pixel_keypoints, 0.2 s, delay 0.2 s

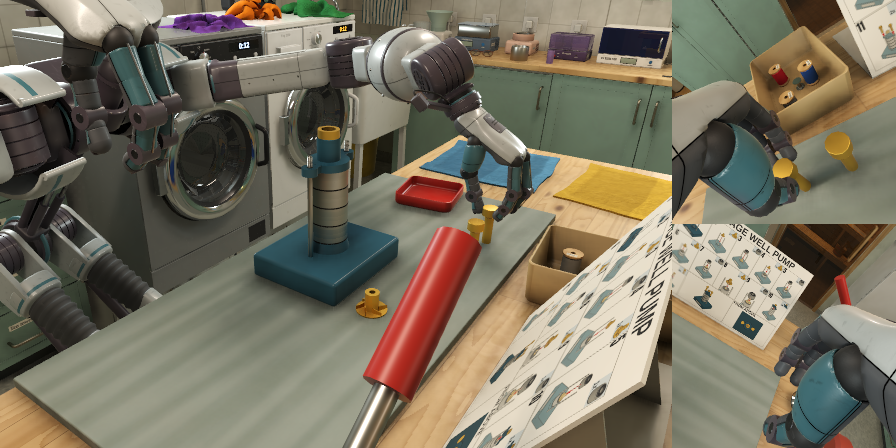R -199 -77 509, 0 90 44, 82 25 -51, 48, tips 22 24 153, 34 92 155, 9 92 154. L 270 -31 963, 0 90 43, -87 -22 45, 18, tips 21 -39 153, 34 -78 154, 8 -77 154. Camera 1374, 1 -90 -44

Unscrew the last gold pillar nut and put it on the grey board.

R340172635334348616375362627t500501500i500499500m500499500 L662358493641455495665462492t500502500i500498500m500498500
